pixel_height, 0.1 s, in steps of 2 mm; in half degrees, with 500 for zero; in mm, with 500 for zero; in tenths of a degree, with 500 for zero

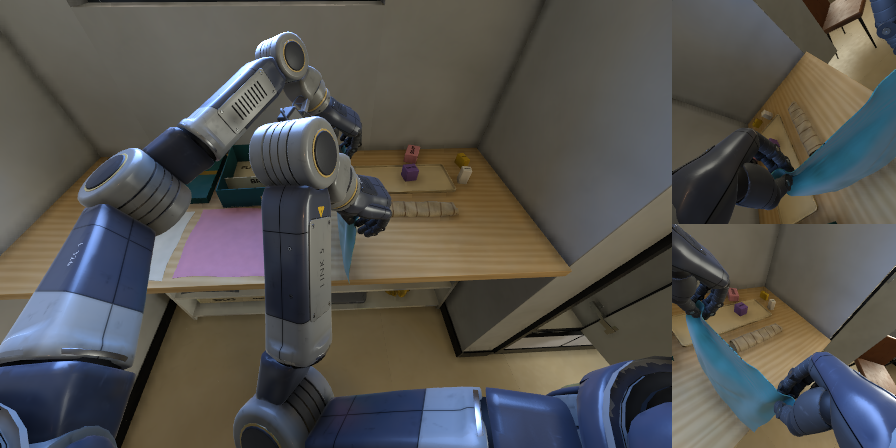R 32 339 321, -13 97 21, 91 3 42, 0, tips 15 43 123, 21 55 125, 5 54 124, -12 51 122, -27 53 109. L 12 337 528, -6 97 24, -100 -4 -9, 0, tips 15 -47 122, 22 -56 125, 4 -56 124, -13 -51 122, -28 -53 109. Base. Camera 1415, 0 74 67, 100 0 0

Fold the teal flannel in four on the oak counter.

R352217538t501504499i499496498m500499500r500500500l500500500 L340154539t502487494i498511496m499503499r500500500l500500500 B500500500
